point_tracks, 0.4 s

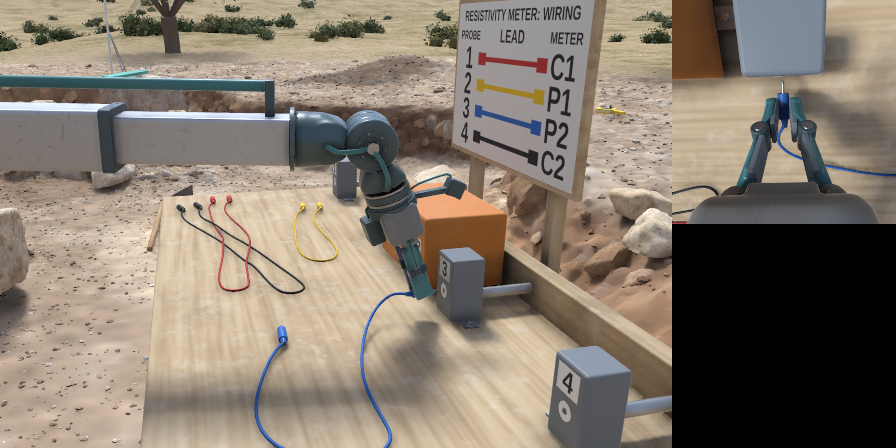R 120 88 907, 33 87 36, 23 29 -93, 12. Base. Camera 411, 0 -95 -30
0: (393.1, 211.1, 0.864)
1: (414.2, 279.7, 0.922)
2: (422.0, 288.1, 0.893)
base: (0.000, 0.000, 0.000)

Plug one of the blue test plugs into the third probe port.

0: (402.1, 210.7, 0.867)
1: (424.2, 280.5, 0.919)
2: (429.3, 285.9, 0.901)
